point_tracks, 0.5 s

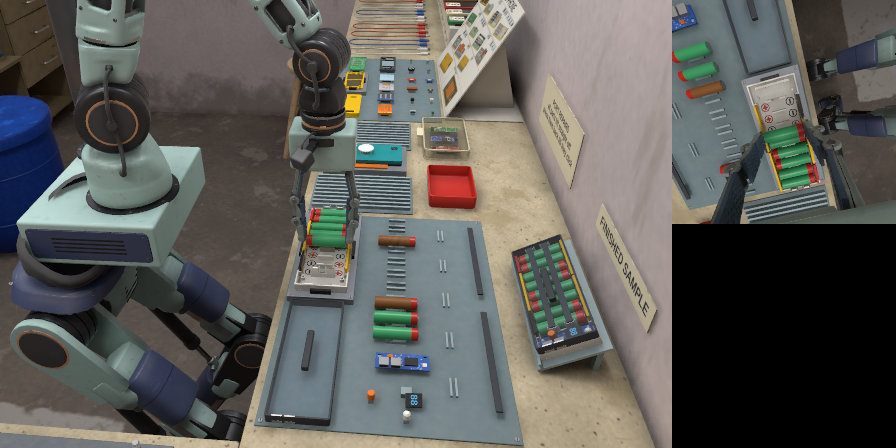R -16 7 952, 1 83 56, -100 -5 8, 64. Camera 1421, -1 -82 -57
0: (323.4, 161.7, 0.884)
1: (350.6, 228.4, 0.949)
2: (299.3, 226.0, 0.955)

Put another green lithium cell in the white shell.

0: (324.2, 171.3, 0.895)
1: (348.1, 236.5, 0.960)
2: (303.0, 234.4, 0.966)
